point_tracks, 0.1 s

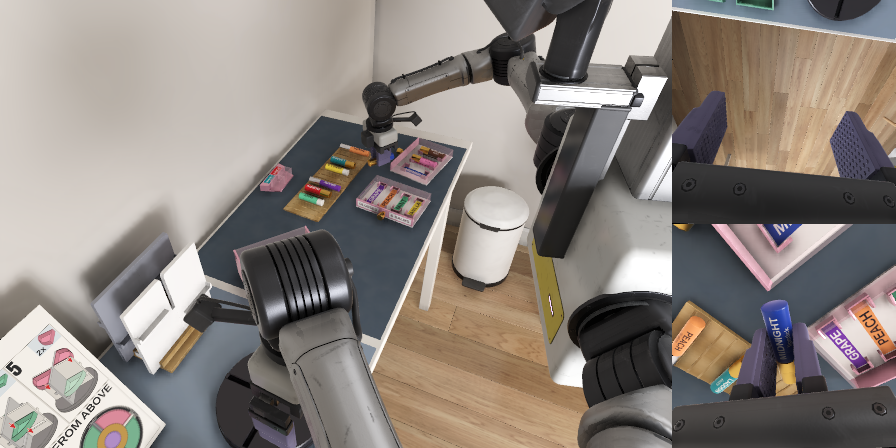R 121 -181 1311, 9 70 71, 45 61 -65, 18. L -33 173 503, 0 73 69, 47 -61 64, 94. Base. Camera 834, -1 -73 -68
0: (378.4, 118.6, 1.226)
1: (376.1, 152.7, 1.324)
2: (383.4, 160.0, 1.299)
10: (297.7, 321.4, 0.420)
11: (329.5, 346.8, 0.539)
12: (273.4, 438.2, 0.466)
base: (0.000, 0.000, 0.000)

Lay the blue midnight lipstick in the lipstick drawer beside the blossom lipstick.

0: (385.9, 117.8, 1.230)
1: (385.7, 152.7, 1.325)
2: (388.8, 159.5, 1.302)
10: (297.8, 321.2, 0.421)
11: (329.6, 346.7, 0.540)
12: (273.5, 437.9, 0.466)
